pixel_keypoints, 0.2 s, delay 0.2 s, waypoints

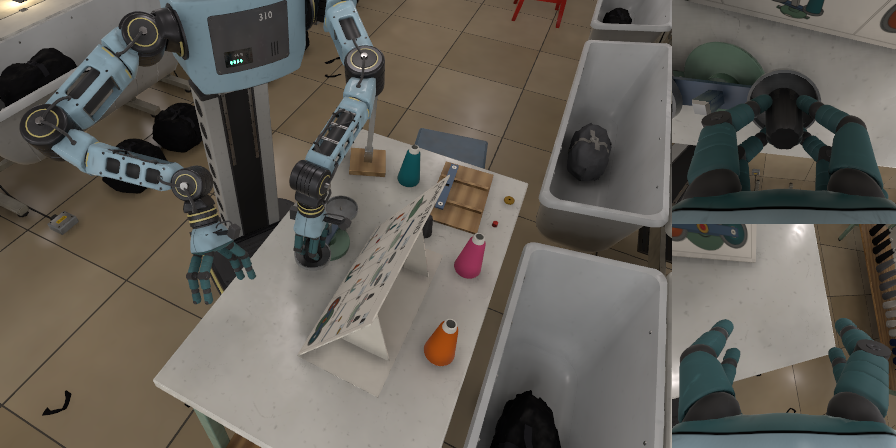R -232 128 966, 25 95 19, -55 30 -78, 106, tips 18 -61 131, 19 61 131, -19 61 131, -19 -61 131. L -59 57 1111, -3 67 74, -30 70 -65, 24, tips 19 20 130, 19 -20 131, -19 -14 130, -19 14 133. Base. Camera 942, 3 -67 -74

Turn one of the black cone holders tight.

R372508499411570502365609497t501499500i500501500m500501500 L474483501476545499474521504t500504500i500496500m500496500r500504500 B500500500
